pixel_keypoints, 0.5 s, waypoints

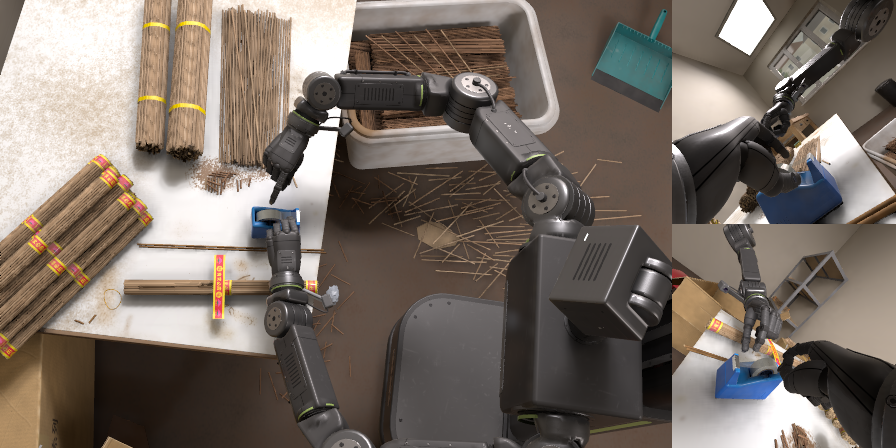R -110 -83 1482, -28 60 75, -45 60 -66, 0, tips 27 66 79, 24 92 102, 5 34 54, -8 31 50, -19 31 46. L -93 9 1470, -12 -48 87, -2 88 48, 12, tips 13 -22 105, 13 -57 106, 5 -36 62, -8 -34 56, -18 -33 50. Camera 2024, 10 -33 -94

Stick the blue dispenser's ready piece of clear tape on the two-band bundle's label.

R453394511t500500500i500499500m500499500r500500500l500500500 L455533510452499509452478509t500500500i500500500m500500500r500500499l500500500
